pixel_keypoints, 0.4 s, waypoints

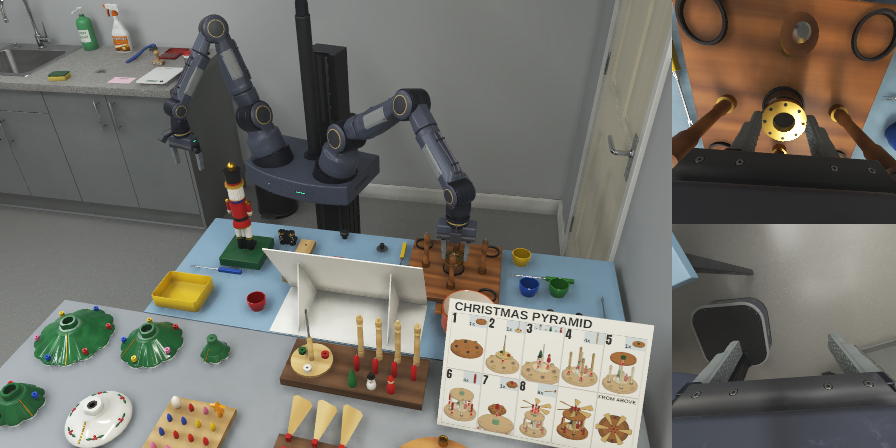R -560 -230 2142, 6 82 57, -86 -24 44, 110. L 359 95 1700, 6 82 57, 96 10 -25, 53. Base. Camera 1902, -6 -82 -58

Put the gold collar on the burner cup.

R346366500366414500341404500 L619501503632551502602546504
